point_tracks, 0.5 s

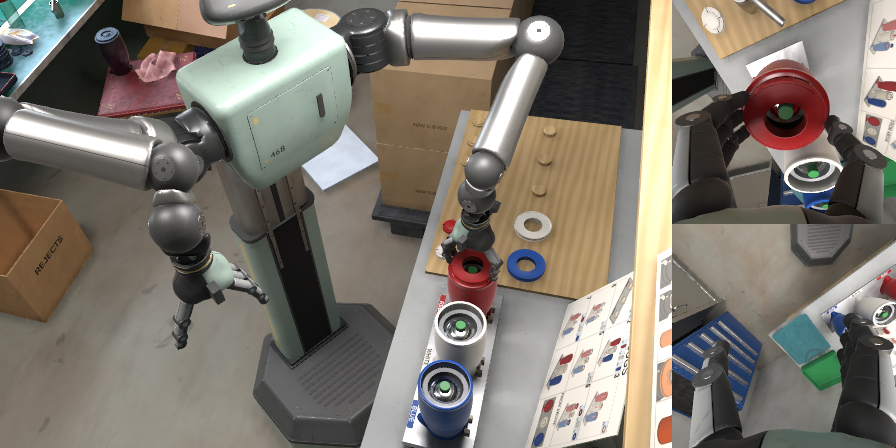R -194 149 1130, 11 63 77, 78 -54 32, 126, tips 0 -75 145, 23 74 147, 0 74 147, -23 74 147. L 313 88 1562, 12 63 77, 72 47 -50, 92, tips 0 57 145, 23 -46 146, 0 -52 146, -23 -48 147. Base. Camera 2300, -12 -63 -76
0: (198.2, 271.2, 1.038)
1: (180.1, 338.9, 1.106)
2: (253.7, 287.8, 1.153)
3: (0.000, -0.075, 0.145)
4: (0.023, 0.074, 0.147)
5: (0.000, 0.074, 0.147)
6: (-0.023, 0.074, 0.147)
10: (473.7, 228.6, 1.470)
11: (492.2, 273.8, 1.534)
12: (452.1, 249.4, 1.590)
13: (0.000, 0.057, 0.145)
14: (0.023, -0.046, 0.146)
15: (0.000, -0.052, 0.146)
16: (-0.023, -0.048, 0.147)
base: (0.000, 0.000, 0.000)

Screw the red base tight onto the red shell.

0: (198.1, 271.0, 1.037)
1: (180.0, 338.8, 1.106)
2: (253.6, 287.7, 1.153)
10: (474.8, 228.6, 1.470)
11: (470.8, 278.6, 1.533)
12: (474.4, 244.7, 1.591)
13: (0.000, 0.029, 0.143)
14: (0.023, -0.032, 0.146)
15: (0.000, -0.036, 0.146)
16: (-0.023, -0.032, 0.146)
